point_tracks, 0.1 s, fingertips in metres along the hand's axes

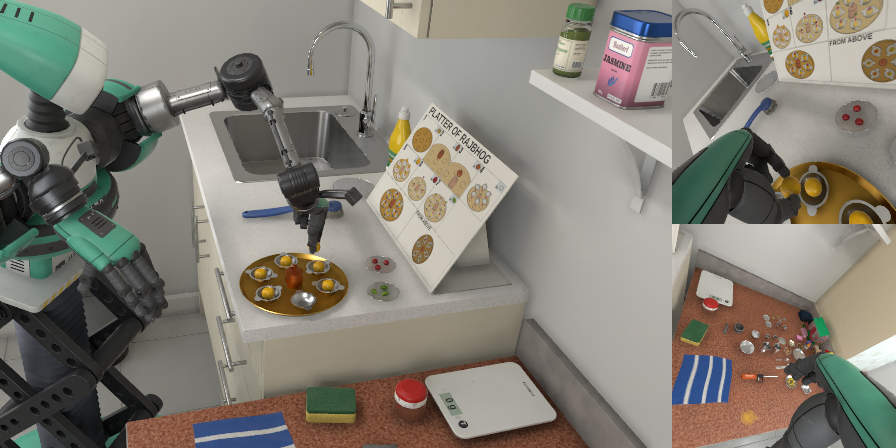R -298 98 931, -6 87 50, 96 19 -21, 96, tips 15 -12 123, 21 106 124, 4 106 125, -13 107 122, -28 104 102. L -43 38 1409, -6 86 51, -21 49 -84, 11, tips 15 -27 124, 15 -64 126, 6 -44 72, -9 -40 65, -21 -39 58. Base. Camera 813, 6 -87 -50
0: (111.4, 218.5, 0.872)
1: (83.6, 285.0, 0.943)
2: (158.1, 302.8, 0.919)
3 thumb: (0.015, -0.012, 0.123)
4 index: (0.021, 0.106, 0.124)
5 middle: (0.004, 0.106, 0.125)
6 ring: (-0.013, 0.107, 0.122)
7 little: (-0.028, 0.104, 0.102)
10: (317.0, 190.7, 1.347)
11: (312.6, 245.0, 1.395)
12: (316.1, 237.3, 1.422)
13 thumb: (0.015, -0.027, 0.124)
14 index: (0.015, -0.064, 0.126)
15 middle: (0.006, -0.044, 0.072)
16 ring: (-0.009, -0.040, 0.065)
17 little: (-0.021, -0.039, 0.058)
base: (0.000, 0.000, 0.000)

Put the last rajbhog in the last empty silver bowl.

0: (111.4, 218.2, 0.871)
1: (83.6, 284.7, 0.943)
2: (158.1, 302.4, 0.919)
10: (311.0, 204.7, 1.298)
11: (307.3, 260.1, 1.347)
12: (310.7, 252.6, 1.371)
13 thumb: (0.015, -0.029, 0.124)
14 index: (0.015, -0.062, 0.126)
15 middle: (0.006, -0.044, 0.073)
16 ring: (-0.009, -0.040, 0.064)
17 little: (-0.021, -0.039, 0.059)
